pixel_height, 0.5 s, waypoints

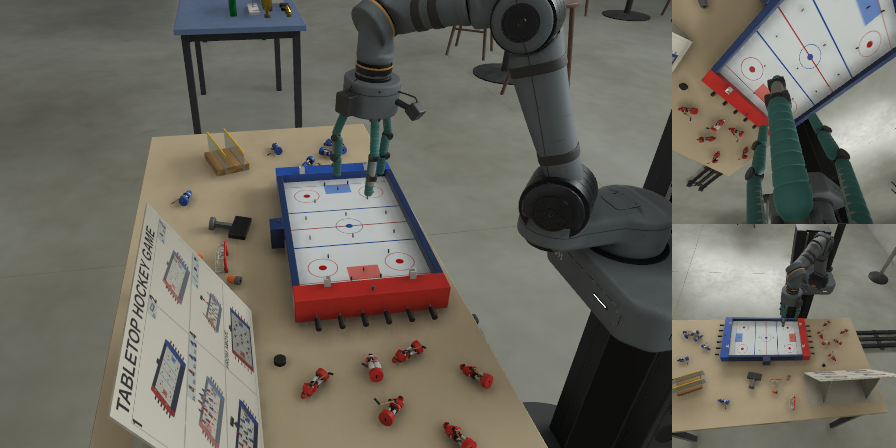R 58 514 944, -5 100 2, -20 -3 98, 86. Base. Camera 739, 1 55 83, 100 -1 0

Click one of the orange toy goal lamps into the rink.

R268224138504497515443
